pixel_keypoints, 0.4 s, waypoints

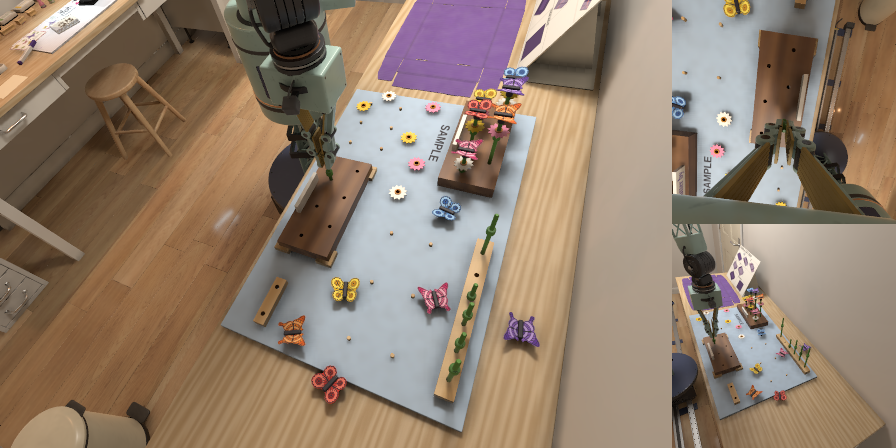R -23 -146 807, 15 53 83, -90 -27 33, 6. Base. Camera 1531, -15 -53 -83

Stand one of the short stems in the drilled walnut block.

R479340512493404512485401509 B500500500
